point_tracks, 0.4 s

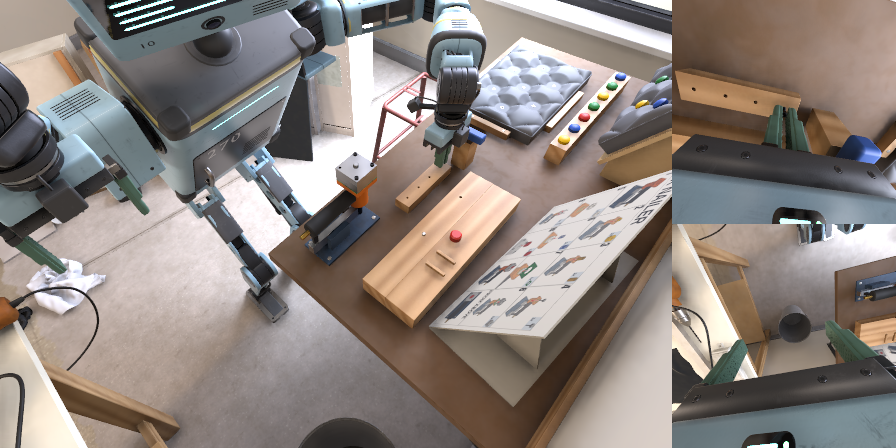R -308 12 520, 8 57 81, 70 -62 36, 110. L 253 -154 961, 7 57 82, 70 -61 37, 7. Base. Camera 768, -8 -57 -82
0: (33.8, 168.9, 0.422)
1: (50.5, 264.8, 0.496)
2: (141.8, 202.0, 0.543)
10: (448.2, 119.7, 0.863)
11: (443.6, 155.8, 0.966)
12: (436.9, 162.0, 0.956)
base: (0.000, 0.000, 0.000)

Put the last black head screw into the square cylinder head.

0: (33.7, 168.8, 0.422)
1: (50.4, 264.8, 0.496)
2: (141.7, 201.9, 0.543)
10: (450.6, 103.8, 0.828)
11: (444.7, 143.9, 0.929)
12: (439.5, 148.6, 0.922)
